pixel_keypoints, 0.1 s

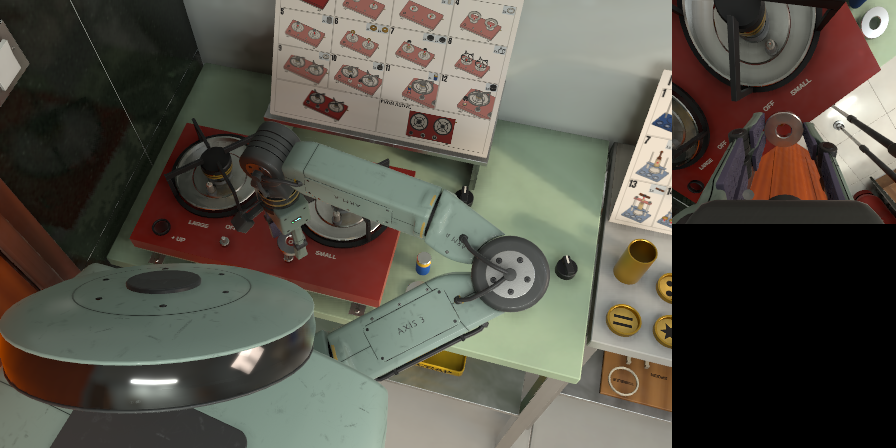R -77 23 1167, 6 49 87, 55 71 -44, 48. Base. Camera 1918, -5 -49 -87

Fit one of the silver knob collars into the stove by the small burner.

R442478519441513515458549519 B500500500
